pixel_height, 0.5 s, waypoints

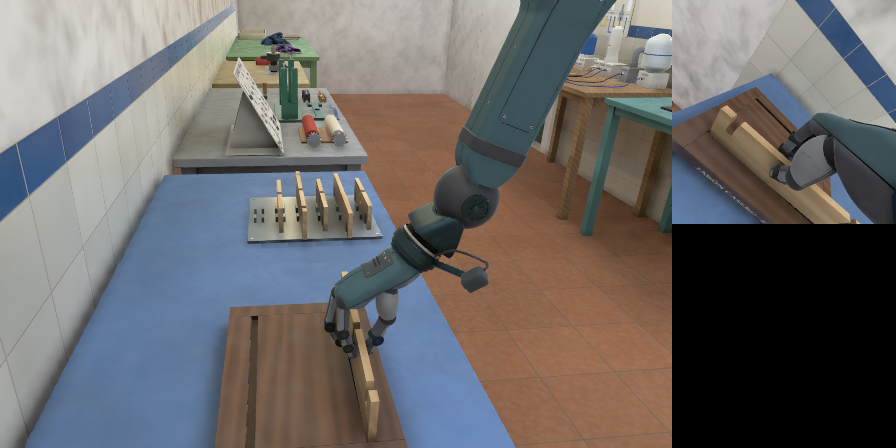R 39 426 563, -4 100 3, -99 -4 -12, 5, tips 15 36 124, 21 56 125, 4 56 125. Base. Camera 507, 1 41 91, 100 -2 0

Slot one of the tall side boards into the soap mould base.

R359350076500500499495t502516494i499488495m500494497 B500500500
